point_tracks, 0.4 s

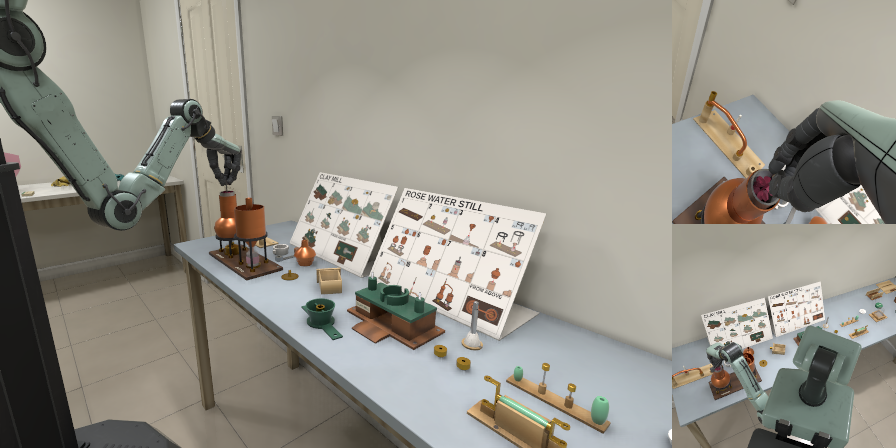R -372 -149 1318, 3 94 34, 57 -30 77, 0, tips 20 45 149, 31 65 150, 8 63 150, -13 51 67. Base. Camera 486, -1 -96 -27
0: (219.8, 142.7, 1.277)
1: (222.1, 179.3, 1.311)
2: (226.9, 178.0, 1.326)
3: (0.020, 0.045, 0.149)
4: (0.031, 0.065, 0.150)
5: (0.008, 0.063, 0.150)
6: (-0.013, 0.051, 0.067)
base: (0.000, 0.000, 0.000)

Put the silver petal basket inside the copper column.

0: (220.1, 145.8, 1.280)
1: (222.4, 182.2, 1.313)
2: (227.1, 180.9, 1.329)
3: (0.020, 0.051, 0.147)
4: (0.030, 0.061, 0.149)
5: (0.008, 0.059, 0.148)
